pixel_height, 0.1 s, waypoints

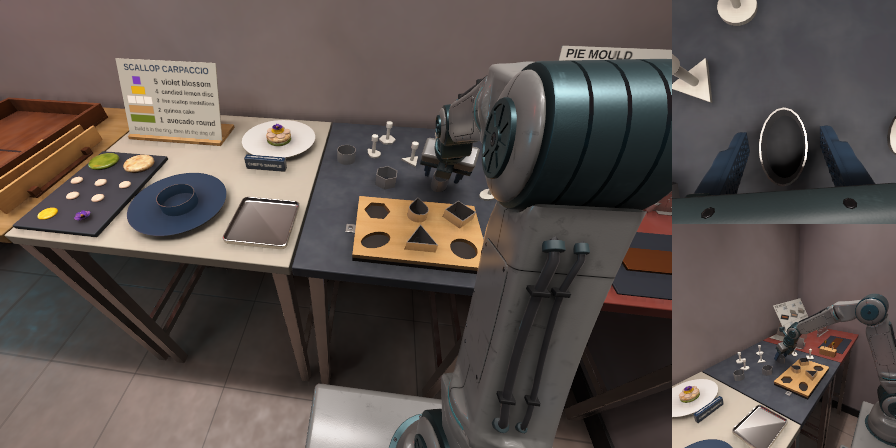R 268 452 602, 20 86 47, 92 0 -40, 61. Base. Camera 485, 0 72 69, 100 0 0

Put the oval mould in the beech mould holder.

R441174030500499499500 B500500500
